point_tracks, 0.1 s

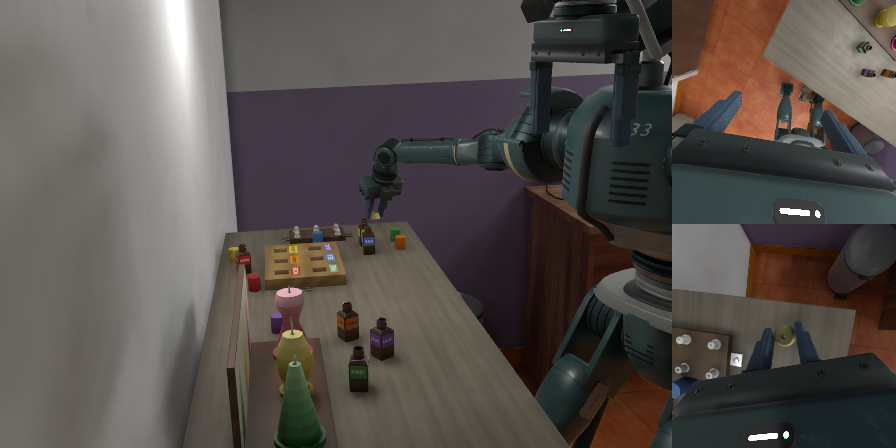R 108 -32 1964, -16 75 64, 91 -15 40, 30. L 270 -107 778, 4 96 27, -43 -23 87, 110. Base. Camera 554, -4 -96 -27
0: (381.9, 178.0, 1.887)
1: (365.5, 212.9, 1.955)
2: (381.1, 210.4, 1.974)
10: (583.1, 15.4, 0.745)
11: (537.0, 121.4, 0.835)
12: (623.0, 134.3, 0.721)
base: (0.000, 0.000, 0.000)

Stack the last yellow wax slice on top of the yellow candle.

0: (380.9, 166.0, 1.853)
1: (364.1, 202.1, 1.920)
2: (379.4, 199.6, 1.940)
10: (583.3, 15.3, 0.745)
11: (537.2, 121.4, 0.835)
12: (623.1, 134.2, 0.721)
